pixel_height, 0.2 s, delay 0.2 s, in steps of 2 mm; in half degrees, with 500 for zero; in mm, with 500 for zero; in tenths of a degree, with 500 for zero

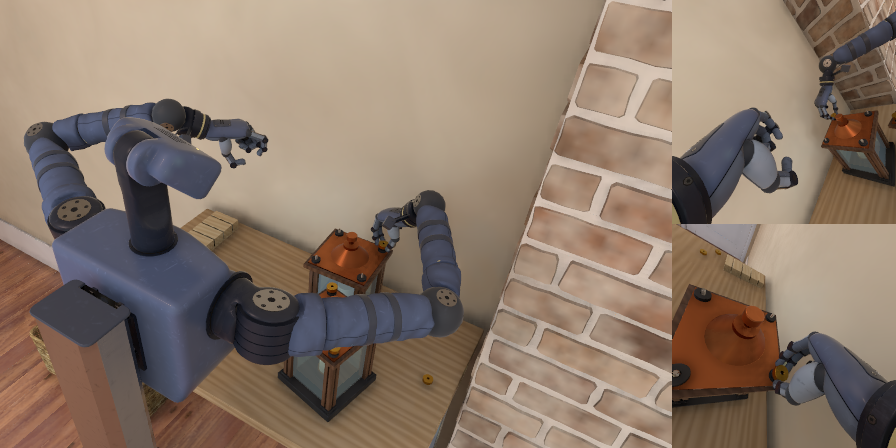R 193 921 1130, -2 100 4, -57 -4 82, 17, tips 14 31 124, 24 64 125, 6 62 125, -10 40 62, -21 39 56. L -151 712 1166, 46 88 11, -85 47 -22, 18, tips 17 -24 106, 17 -70 108, 6 -44 74, -10 -40 66, -21 -39 60. Base. Camera 1994, 4 61 79, 100 -7 0

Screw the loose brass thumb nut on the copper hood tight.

R382243537501576500486t503513497i498493498m500494498r500500496l500500497 L252159641500500500499t500501500i500500500m500500500r500500500l501500499 B500500500
